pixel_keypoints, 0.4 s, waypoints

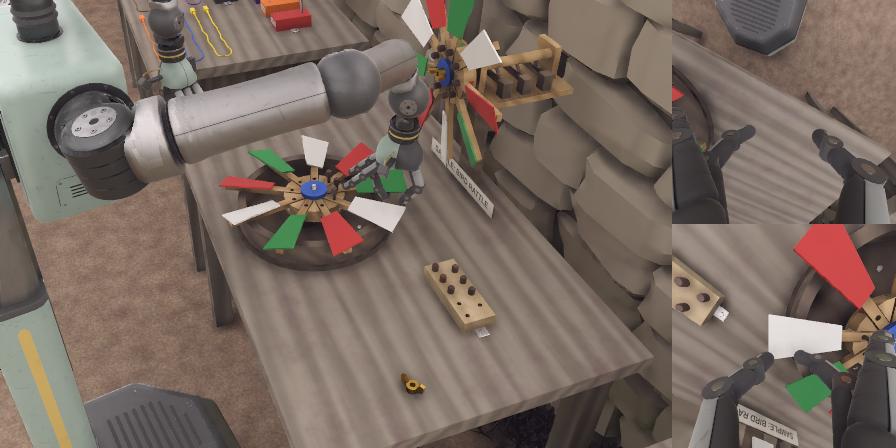R 118 -59 1523, -7 75 66, -92 -30 25, 22, tips 0 -21 145, 23 96 135, 0 19 147, -23 102 129. L -358 -251 1735, 3 80 59, -70 -40 59, 65, tips 0 42 145, 23 -103 129, 0 -41 146, -23 -102 129. Base. Camera 1049, 1 -77 -63

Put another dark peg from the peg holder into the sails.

R625446457626522458603511460t500500500i500506494m500500500r500500500 L339268500336329501359348499t500500500i500500500m500500500r500500500 B500500500
